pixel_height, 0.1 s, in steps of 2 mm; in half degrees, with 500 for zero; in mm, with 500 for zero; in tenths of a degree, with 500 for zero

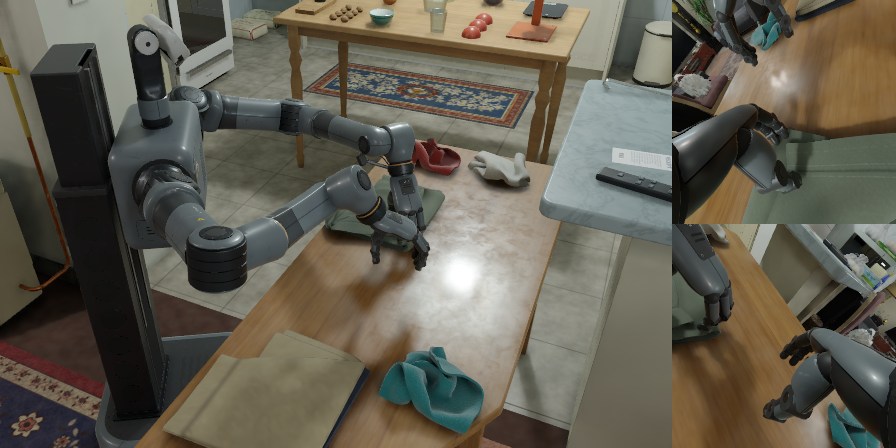R 120 843 1090, -1 100 0, 100 1 6, 70, tips 17 3 124, 27 90 125, 6 90 125, -16 90 121. L 142 901 1287, -5 98 16, -32 -17 93, 54, tips 17 -11 123, 27 -82 125, 6 -82 125, -16 -82 121. Base. Camera 1657, -1 57 82, 100 1 0

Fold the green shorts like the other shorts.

R396256407500500500499t500500500i500500500m500500500r500500500 L396225377500500500499t500500500i500500500m500499500r500500500 B500500500
